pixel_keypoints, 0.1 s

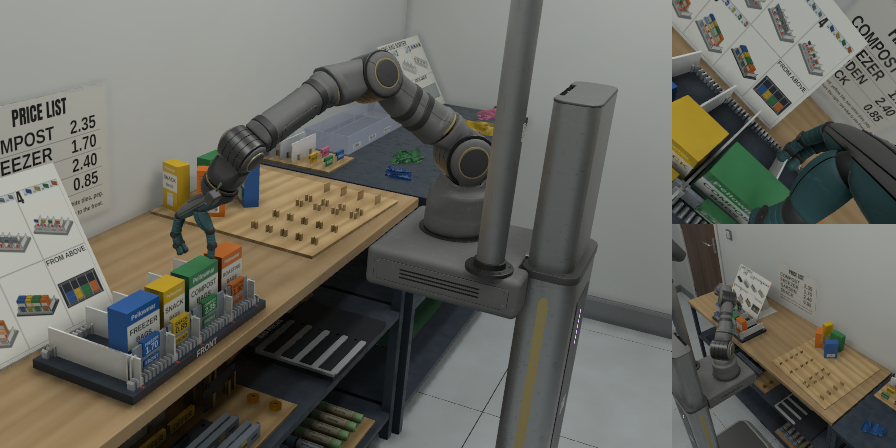R -249 47 1464, 4 95 30, -88 -11 47, 51, tips 13 7 105, 18 71 106, 3 71 106. Base. Camera 757, 6 -93 -36

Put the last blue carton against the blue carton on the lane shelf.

R367419534383521529354508536t499500500m500500500 B500500500
